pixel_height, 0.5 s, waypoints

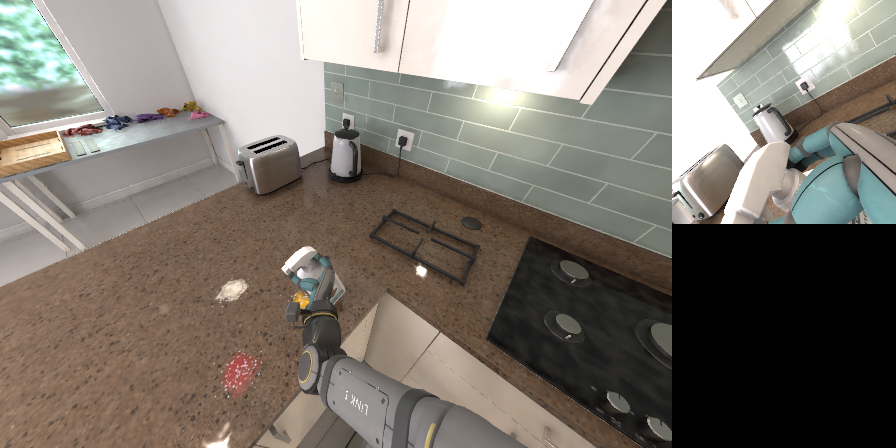R -73 407 307, -69 15 71, 71 -3 70, 46, tips 10 6 104, 17 61 105, 4 68 106. Base. Head 43 43. Camera 619, 0 68 73, 100 0 0

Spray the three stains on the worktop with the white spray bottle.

R301260220472500527485t501511500i501497499m500494499 E499500
